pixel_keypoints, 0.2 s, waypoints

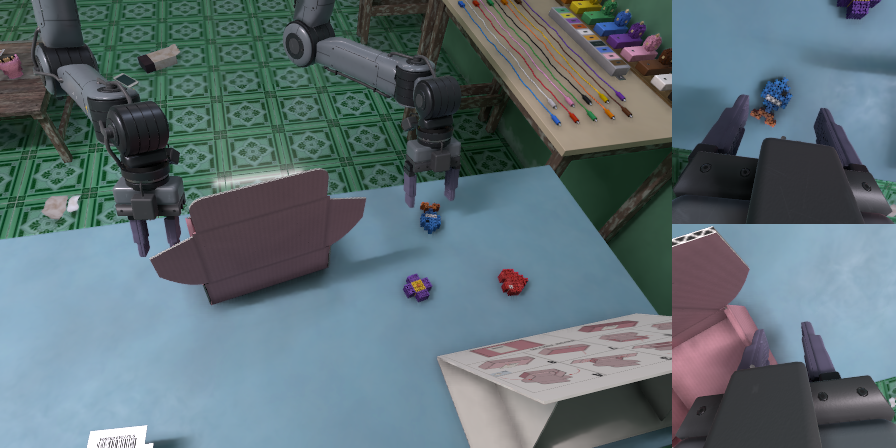R -301 39 736, -6 86 50, -99 1 -12, 40. L 197 -58 904, 6 84 55, -97 17 -17, 78. Base. Camera 748, 6 -61 -79

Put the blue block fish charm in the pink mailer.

R313437500 L601385511575469510617457515 B500500500
